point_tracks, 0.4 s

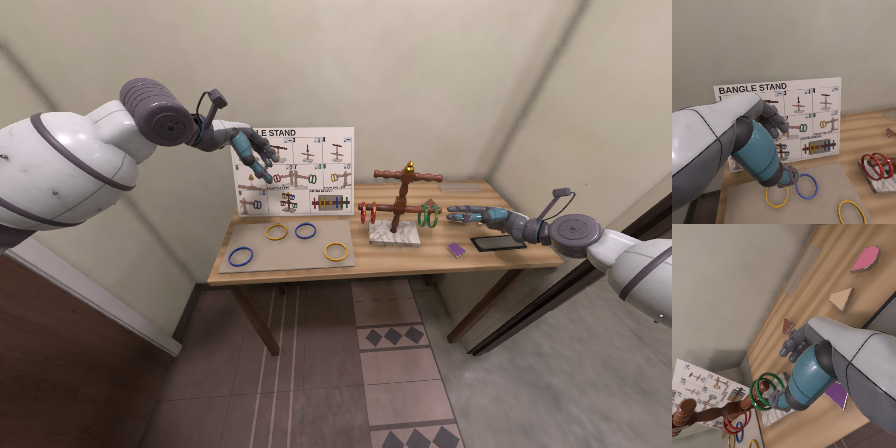R 362 -27 674, -95 -6 30, 31 -17 94, 67, tips 21 14 154, 34 102 155, 9 102 154. L -180 -151 597, 52 57 64, 11 69 -71, 68, tips 21 -14 153, 34 -102 154, 9 -102 154. Base. Camera 555, 0 -72 -70
0: (502.1, 216.4, 0.638)
1: (458.2, 216.2, 0.634)
2: (452.5, 212.3, 0.715)
3: (0.021, 0.014, 0.154)
4: (0.034, 0.102, 0.155)
5: (0.009, 0.102, 0.154)
10: (230.6, 128.7, 0.520)
11: (265.6, 175.3, 0.566)
12: (268.9, 158.4, 0.628)
13: (0.021, -0.014, 0.153)
14: (0.034, -0.102, 0.154)
15: (0.009, -0.102, 0.154)
base: (0.000, 0.000, 0.000)

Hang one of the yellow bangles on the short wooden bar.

0: (507.2, 215.9, 0.628)
1: (460.9, 215.8, 0.631)
2: (456.9, 212.3, 0.712)
3: (0.021, 0.014, 0.153)
10: (248.6, 157.8, 0.566)
11: (267.7, 203.9, 0.618)
12: (270.6, 185.6, 0.681)
13: (0.021, -0.013, 0.153)
